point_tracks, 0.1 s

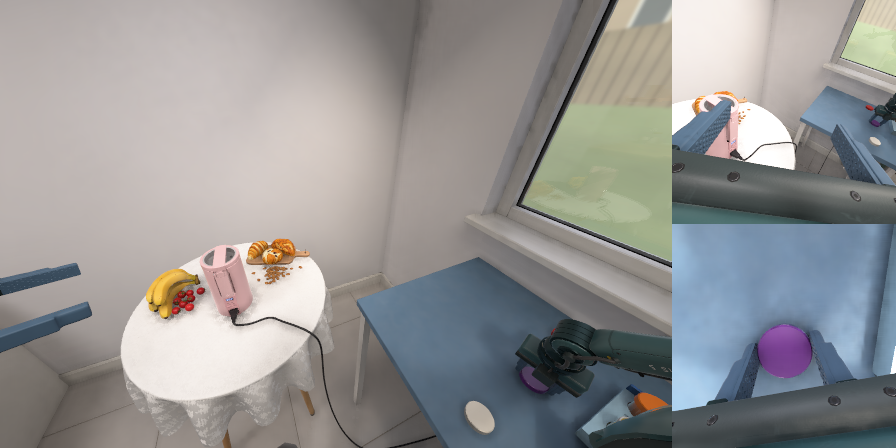R 492 378 551, 20 75 63, 60 42 -69, 55. L -388 97 329, 64 -22 74, 76 34 -55, 110. Base. Camera 1387, 0 -86 -52
0: (555.3, 358.1, 0.476)
1: (517.3, 363.6, 0.577)
2: (554.0, 390.5, 0.526)
10: (-96.6, 338.3, 0.241)
11: (76.8, 314.0, 0.294)
12: (66.9, 268.9, 0.365)
base: (0.000, 0.000, 0.000)

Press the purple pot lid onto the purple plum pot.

0: (566.7, 348.7, 0.455)
1: (527.8, 357.7, 0.553)
2: (561.7, 381.8, 0.508)
10: (-97.3, 338.6, 0.241)
11: (76.4, 314.2, 0.293)
12: (66.5, 269.0, 0.365)
